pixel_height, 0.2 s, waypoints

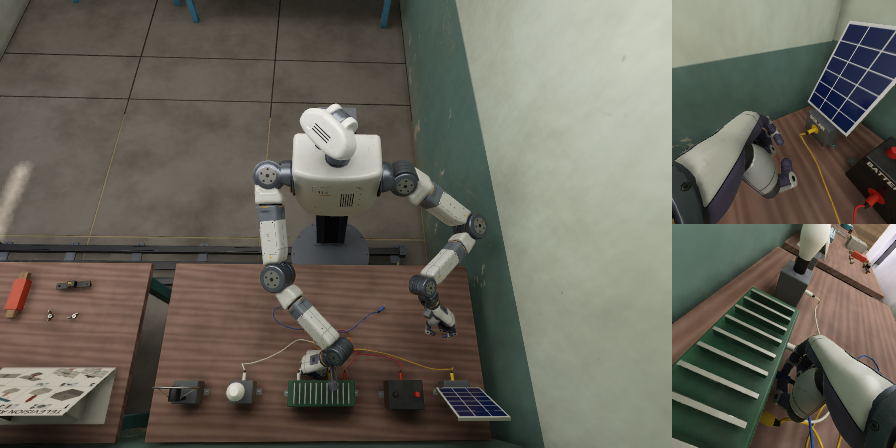R -28 1484 64, 9 96 -25, -99 10 2, 0, tips 19 35 106, 19 55 109, 7 45 62, -10 43 55, -22 42 51. L 410 1370 184, -11 82 -57, -98 0 19, 11, tips 17 -28 106, 18 -66 108, 7 -43 74, -10 -40 66, -22 -39 59. Base. Camera 1518, 3 91 41, 100 -4 0

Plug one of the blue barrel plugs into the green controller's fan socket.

R313376033500500500499t503522487i505480485m500500501r500501500l500499500 L437336147500500500501t500500500i500500500m500500500l500500500 B500500500
